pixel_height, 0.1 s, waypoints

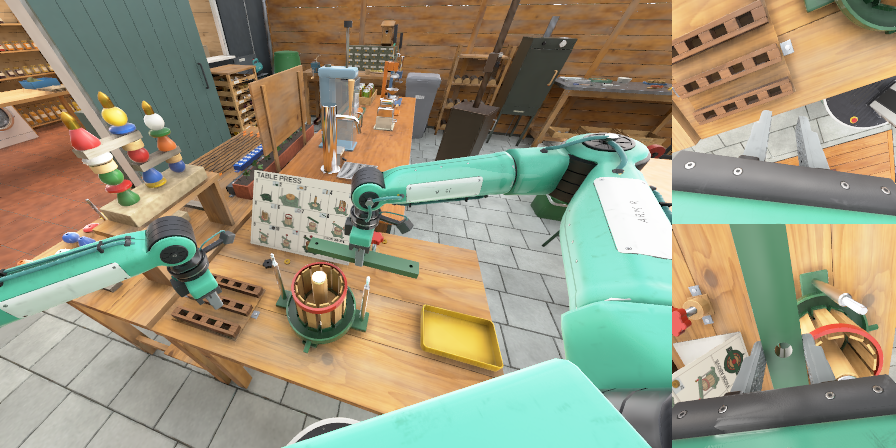R 68 464 389, 0 100 0, -28 0 -96, 40. L -299 506 285, 0 100 1, 69 0 -73, 27. Base. Camera 693, 0 67 74, 100 0 0

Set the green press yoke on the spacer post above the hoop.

R336250268500499500489 L213298187500500500500 B500499500
